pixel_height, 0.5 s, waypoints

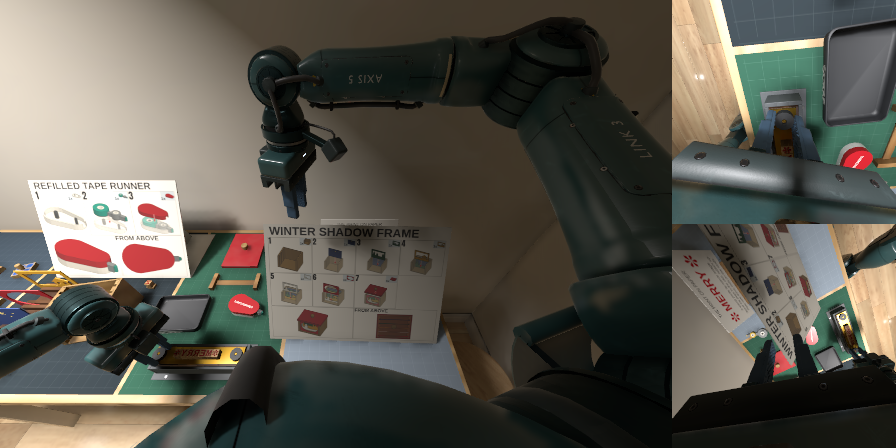R -74 267 336, 0 100 0, -30 0 -96, 26. L -394 548 168, 0 100 0, 31 0 95, 24. Base. Head -17 43. Camera 608, 0 68 73, 100 0 0

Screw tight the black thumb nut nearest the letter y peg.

R296205341 L157352060500620500494 B500500500
